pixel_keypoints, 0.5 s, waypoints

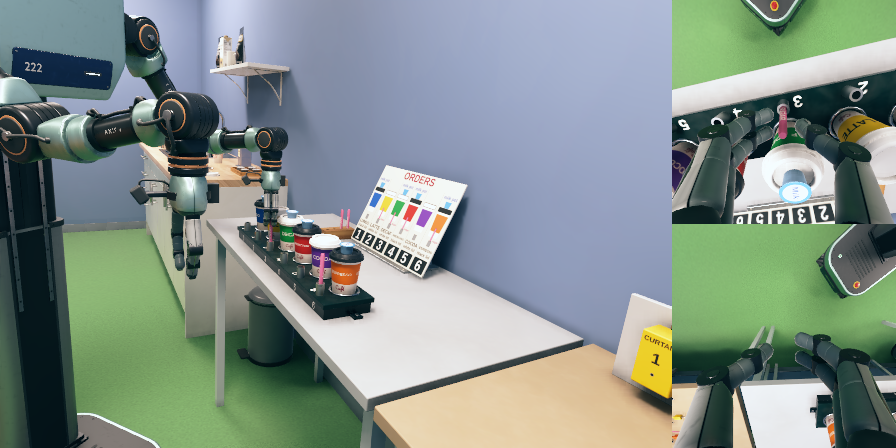R -238 65 724, -7 97 24, -46 -25 85, 24, tips 0 -21 146, 12 20 146, -12 20 147. L -198 -14 1325, -7 97 24, -22 -25 94, 24, tips 0 21 146, 12 -20 146, -12 -20 147. Base. Camera 459, 7 -97 -24

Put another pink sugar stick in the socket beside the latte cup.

R353450500356564503351553497t500500500i500500500m500500500 L435398491434456496434461488t500500500i500501500m500500500 B500500500
